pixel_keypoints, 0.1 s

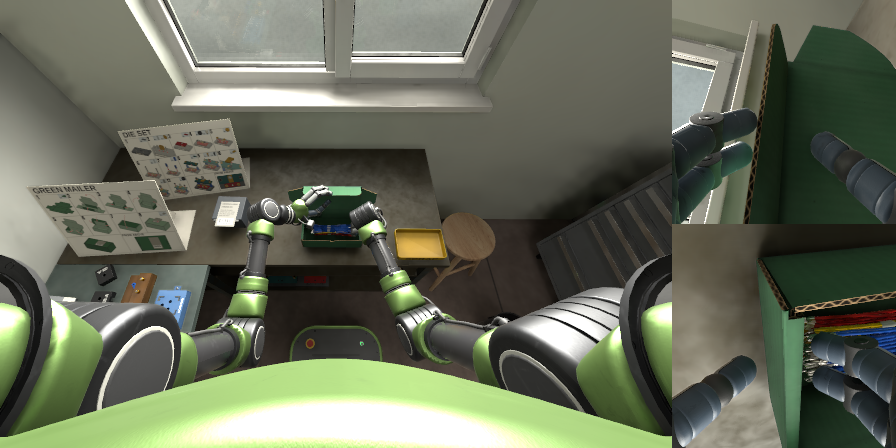R 103 27 982, -24 20 95, -97 -5 -24, 33, tips 0 -26 145, 12 25 147, -12 25 147. L -32 -92 867, 81 -46 36, 0 62 79, 33, tips 0 25 145, 12 -24 147, -12 -26 147. Base. Head 0 62. Camera 1688, 0 -47 -88

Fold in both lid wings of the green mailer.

R536500500532509501517508499t500499500i500501500m500500500 L461483500490469505490450495t500500500i500500500m500501500 B500500500
